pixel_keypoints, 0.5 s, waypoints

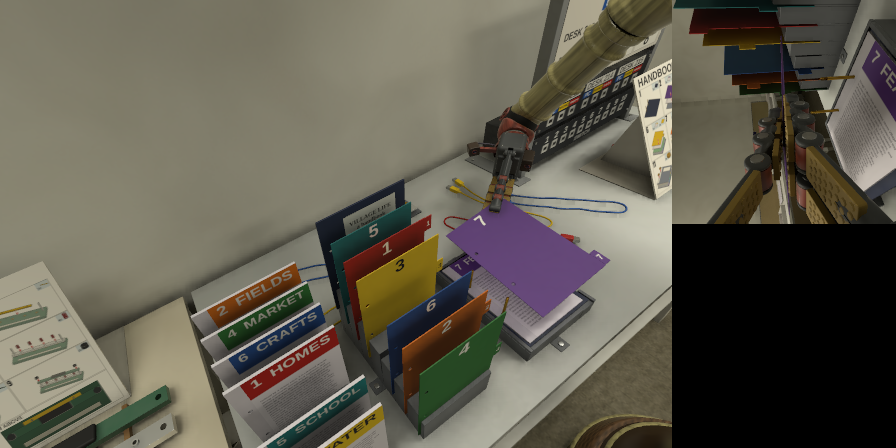R 317 -34 682, -43 76 -49, 21 61 76, 0. Base. Camera 630, -15 -74 -65

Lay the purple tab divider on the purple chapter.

R663440555653494557653501548 B500500500
